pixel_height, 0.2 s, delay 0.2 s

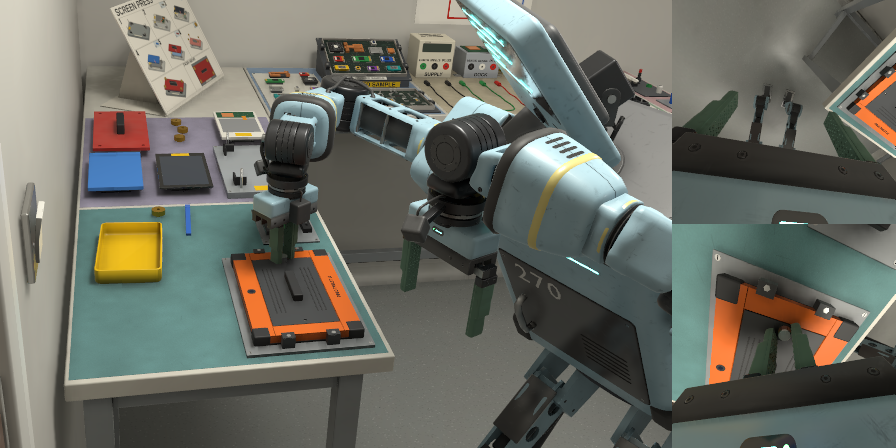R -41 673 1240, -1 100 0, 68 0 74, 20. L 172 521 859, 0 100 0, -60 0 80, 110. Base. Camera 713, 3 44 90, 100 -8 0

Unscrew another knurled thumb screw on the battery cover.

R282252040500521500491
